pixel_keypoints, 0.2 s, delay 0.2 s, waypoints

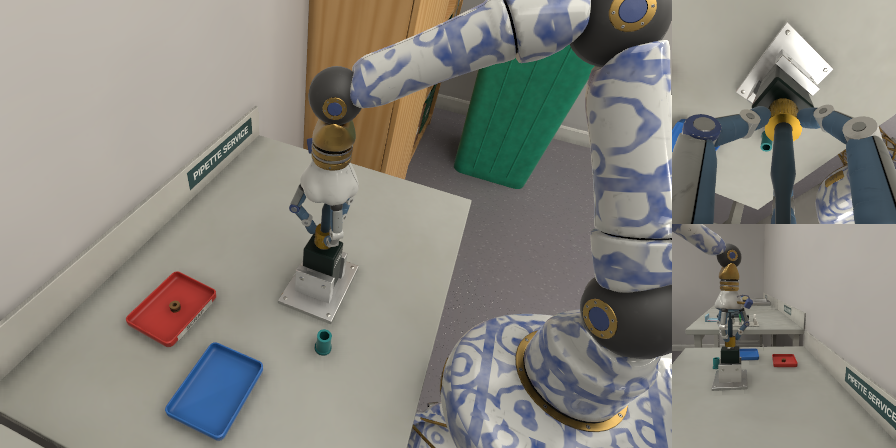R -18 10 741, -7 72 69, 98 19 -9, 27, tips 0 -22 145, 18 12 145, -19 10 145. Base. Camera 1433, 9 -72 -69

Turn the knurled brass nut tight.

R493424499479504497497509500t500522488i474482481m529485480 B501500501
